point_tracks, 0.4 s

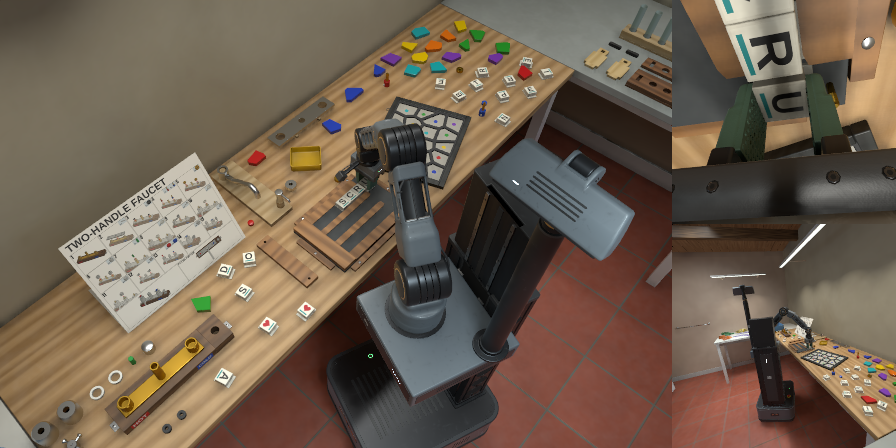R 96 -136 1784, 1 57 82, -73 -55 40, 33. Base. Camera 1419, -1 -57 -82
0: (367.1, 153.6, 1.686)
1: (372.3, 183.9, 1.774)
2: (359.5, 175.0, 1.795)
base: (0.000, 0.000, 0.000)

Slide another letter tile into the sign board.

0: (359.4, 160.7, 1.672)
1: (363.7, 190.0, 1.762)
2: (353.5, 182.9, 1.779)
